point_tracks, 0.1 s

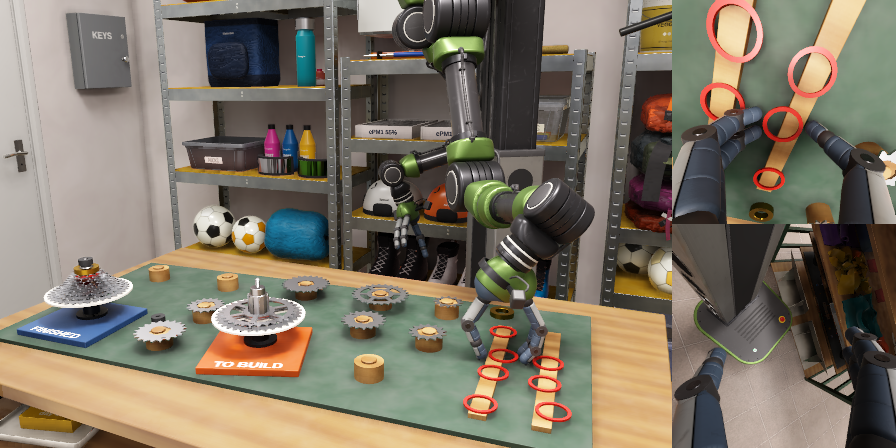R 229 72 1774, 10 93 -34, -59 -22 -78, 126, tips 0 -75 146, 12 74 147, -12 74 147. L 261 198 934, 3 97 24, -99 0 14, 48, tips 0 33 145, 12 -32 147, -12 -32 147. Base. Camera 1352, -2 -97 -24
0: (406.6, 209.7, 1.815)
1: (423.8, 251.8, 1.831)
2: (399.6, 242.3, 1.717)
3: (0.000, -0.075, 0.146)
4: (0.012, 0.074, 0.147)
5: (-0.012, 0.074, 0.147)
10: (504.7, 276.8, 0.905)
11: (479.6, 348.8, 0.939)
12: (524.1, 350.2, 0.930)
13: (0.000, 0.033, 0.145)
14: (0.012, -0.032, 0.147)
15: (-0.012, -0.032, 0.147)
base: (0.000, 0.000, 0.000)

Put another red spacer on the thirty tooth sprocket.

0: (406.6, 209.7, 1.815)
1: (423.9, 251.8, 1.830)
2: (399.7, 242.3, 1.717)
10: (504.6, 278.1, 0.906)
11: (479.4, 350.1, 0.940)
12: (524.2, 351.5, 0.930)
13: (0.000, 0.034, 0.145)
14: (0.012, -0.031, 0.147)
